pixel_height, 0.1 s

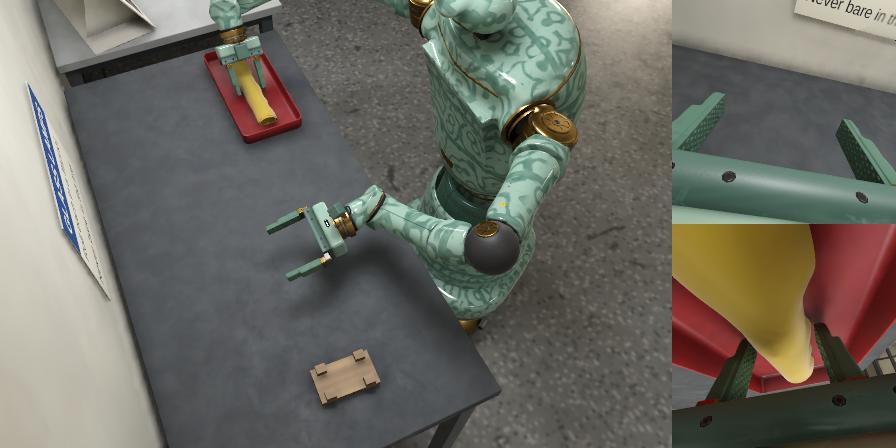R -224 1125 1214, 25 81 -53, 91 -1 42, 58. L -105 1046 649, -90 22 -38, -39 0 92, 110. Base. Camera 1149, 0 82 57, 100 0 0

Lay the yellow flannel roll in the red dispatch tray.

R248078050500500500500 L281251103 B500500500
